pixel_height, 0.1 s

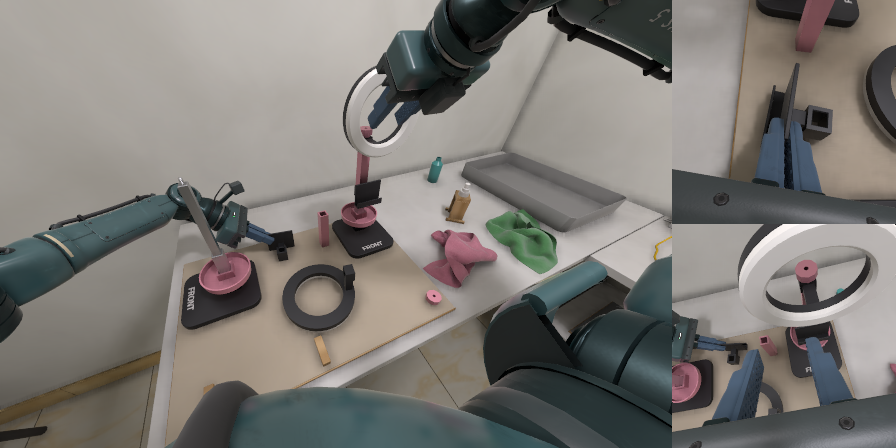R 81 96 369, -29 71 65, 91 0 41, 39. L -179 411 429, 70 69 18, 25 0 -97, 3. Base. Head -24 40. Camera 467, 0 64 77, 100 0 0

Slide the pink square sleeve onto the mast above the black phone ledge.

R379132348501501495500 L264228088507504502497 B500500500
